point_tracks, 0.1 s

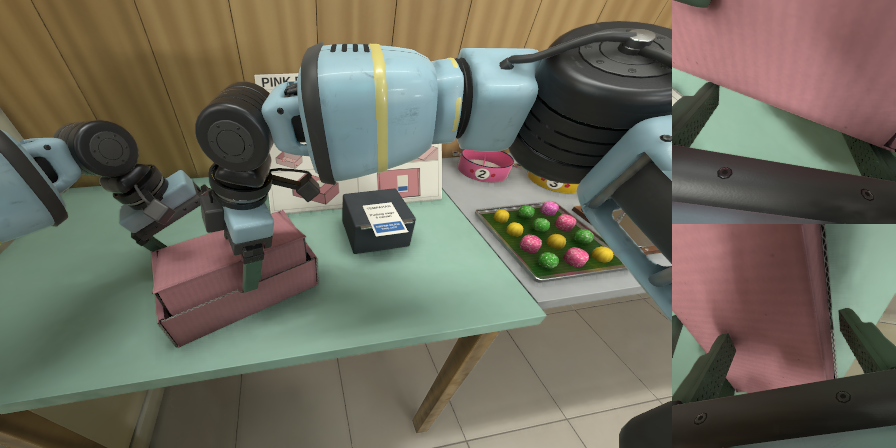R -145 48 423, -24 71 67, 47 68 -56, 94. L -246 27 517, 31 60 74, -82 56 -11, 110. Base. Head -16 40. Camera 405, 0 -76 -64
0: (240.2, 193.0, 0.343)
1: (229.4, 228.6, 0.454)
2: (250.7, 285.0, 0.391)
10: (150.2, 194.0, 0.428)
11: (171.1, 257.9, 0.509)
12: (232.2, 218.0, 0.524)
base: (0.000, 0.000, 0.000)
head: (-0.281, 0.700)

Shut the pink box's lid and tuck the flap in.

0: (241.8, 196.0, 0.347)
1: (232.0, 234.9, 0.456)
2: (252.8, 289.5, 0.388)
10: (150.2, 193.9, 0.428)
11: (171.0, 257.7, 0.510)
12: (232.2, 217.9, 0.524)
head: (-0.279, 0.700)
